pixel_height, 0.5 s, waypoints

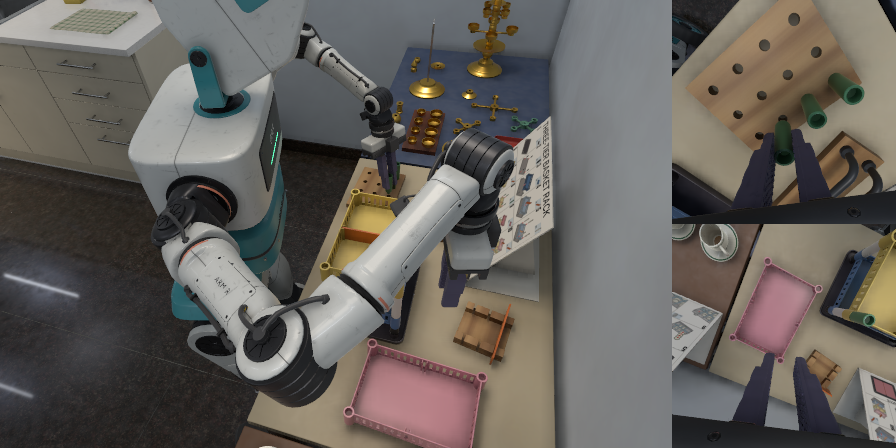R 145 587 398, 0 100 0, 3 0 100, 24. L 114 894 1000, 13 98 -16, 77 0 63, 19. Base. Camera 969, -4 73 68, 100 5 0

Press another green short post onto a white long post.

L389142229500524501481 B500500500
